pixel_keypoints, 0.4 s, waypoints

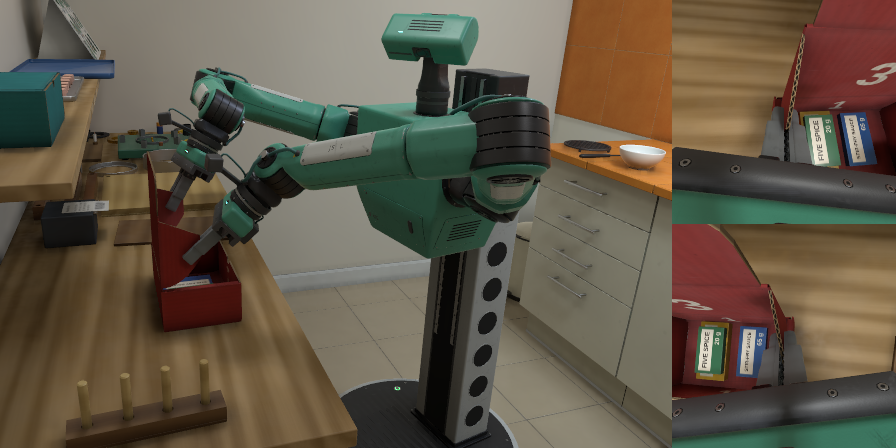R -327 -40 1179, -48 88 1, -54 -31 78, 2. L -241 51 992, -74 66 13, -15 -34 93, 2. Base. Camera 538, 4 -94 -34

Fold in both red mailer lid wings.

R368396476337474492337470489 L403462537354536510356542516 B500500500
